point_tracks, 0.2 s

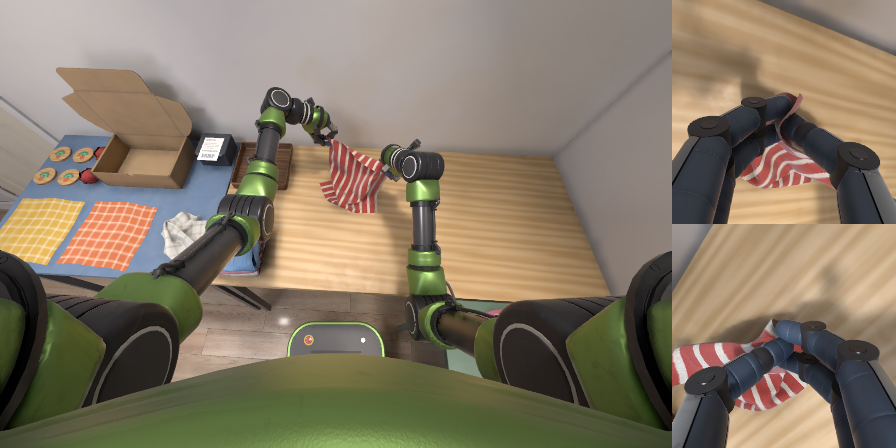R 177 -172 825, 10 5 99, 68 72 -11, 0, tips 0 -1 143, 12 3 146, -12 -1 144. L -25 -297 888, 34 20 92, 93 -22 -29, 0, tips 0 2 145, 12 -3 146, -12 -4 147. Base. Head 0 63. Camera 828, 0 -45 -89
0: (394.1, 158.9, 0.706)
1: (387.2, 168.0, 0.826)
2: (391.5, 172.3, 0.824)
3: (0.000, -0.001, 0.143)
4: (0.012, 0.003, 0.146)
5: (-0.012, -0.001, 0.144)
10: (313.7, 118.6, 0.778)
11: (330.5, 137.5, 0.885)
12: (325.2, 139.3, 0.891)
13: (0.000, 0.002, 0.145)
14: (0.012, -0.003, 0.146)
15: (-0.012, -0.004, 0.147)
base: (0.000, 0.000, 0.000)
head: (0.001, 1.099)

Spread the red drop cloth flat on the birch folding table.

0: (391.5, 157.1, 0.670)
1: (385.4, 165.4, 0.790)
2: (390.0, 169.9, 0.788)
3: (0.000, 0.021, 0.128)
4: (0.012, -0.020, 0.133)
5: (-0.012, -0.019, 0.133)
10: (306.3, 115.9, 0.742)
11: (325.4, 134.4, 0.849)
12: (320.0, 136.5, 0.856)
13: (0.000, -0.027, 0.126)
14: (0.012, 0.019, 0.133)
15: (-0.012, 0.021, 0.133)
